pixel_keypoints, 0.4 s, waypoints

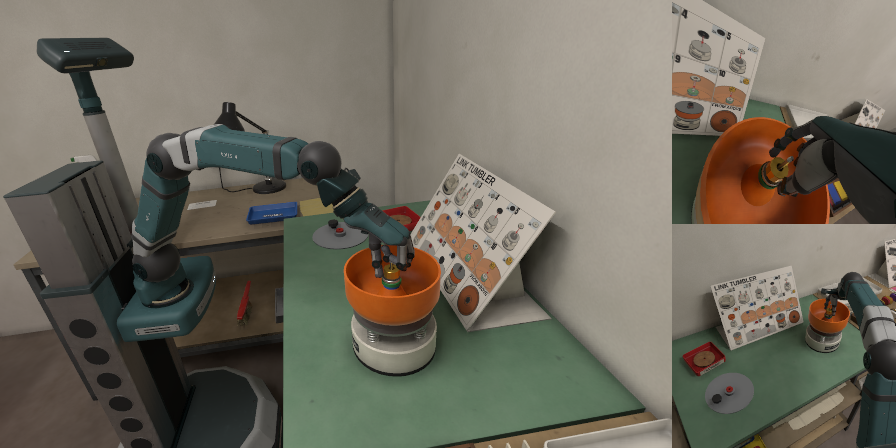R 104 83 687, 15 84 52, 82 19 -53, 7, tips -3 31 124, 32 63 125, 7 45 69. Camera 575, -8 -89 -44

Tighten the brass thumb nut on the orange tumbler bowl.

R549483500549562497558566503t517513499i491485496m500500500
